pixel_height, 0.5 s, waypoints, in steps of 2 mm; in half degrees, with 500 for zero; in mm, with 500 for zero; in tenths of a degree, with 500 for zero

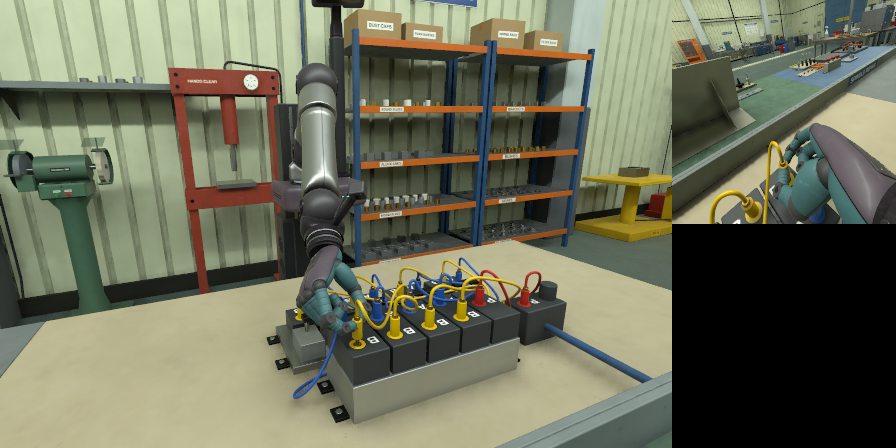R 26 262 433, 56 70 -45, -59 -4 -80, 1, tips 18 36 107, 18 59 109, 6 45 63, -10 43 55, -22 42 50. Base. Camera 1212, -1 25 97, 100 3 0

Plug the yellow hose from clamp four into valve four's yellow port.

R359336469500500500499t505531473i507469473m500500500r500500500l500500500 B500500500
